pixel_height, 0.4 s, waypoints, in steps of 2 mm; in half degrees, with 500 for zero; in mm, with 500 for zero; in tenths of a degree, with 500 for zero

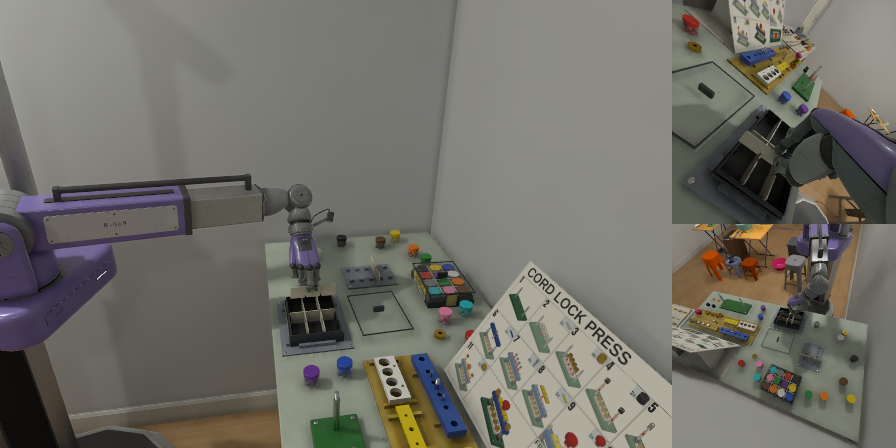R -53 648 986, 1 100 -1, 22 -1 -97, 0, tips 15 41 121, 23 53 121, 6 53 122, -8 29 64, -17 31 56. Base. Camera 1539, 1 43 90, 100 -1 0

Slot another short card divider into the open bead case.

R308286444501505501500t502516492i498492497m499492496r500500500l500500501
